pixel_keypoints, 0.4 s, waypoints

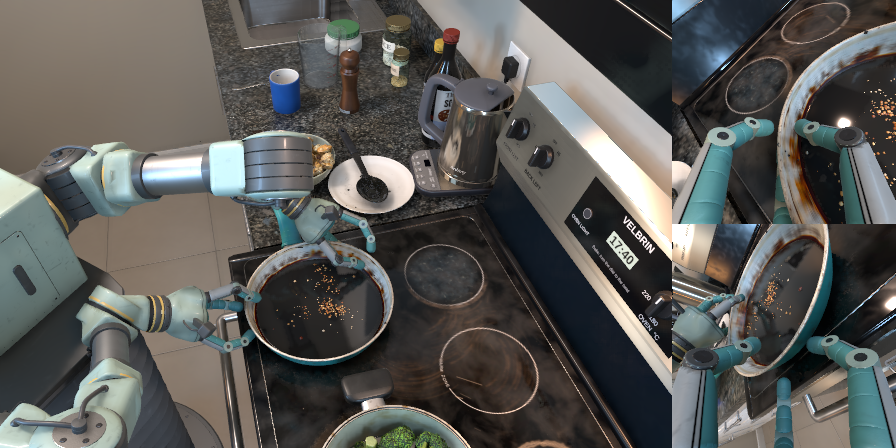R -163 160 1006, 79 9 61, -45 77 46, 60, tips 0 -38 146, 33 19 147, -33 19 147. L 50 61 1098, 77 61 20, -30 62 -73, 29, tips 0 22 146, 19 -11 146, -20 -11 145. Camera 870, -1 -70 -72

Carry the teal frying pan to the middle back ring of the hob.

R348634506419608504402656506t500501500i500500500m500500500 L477495502520563500528536504t500501500i501499501m499500501
